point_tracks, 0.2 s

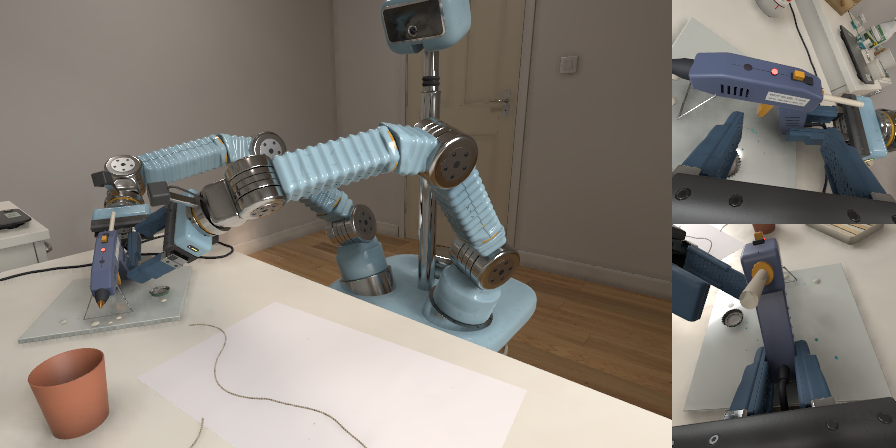R -367 73 699, 28 75 -60, -95 13 -29, 25. L -303 42 641, -85 42 31, -17 -78 60, 78. Camera 1033, -4 -96 -28
0: (123.3, 214.1, 0.771)
1: (135.3, 263.4, 0.705)
2: (106.6, 267.5, 0.692)
10: (199.9, 217.6, 0.604)
11: (146.1, 225.4, 0.671)
12: (138.7, 276.8, 0.612)

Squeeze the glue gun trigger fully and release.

0: (123.3, 214.1, 0.771)
1: (127.5, 264.4, 0.701)
2: (114.4, 266.2, 0.696)
10: (199.8, 217.6, 0.604)
11: (146.1, 225.4, 0.671)
12: (138.7, 276.8, 0.612)
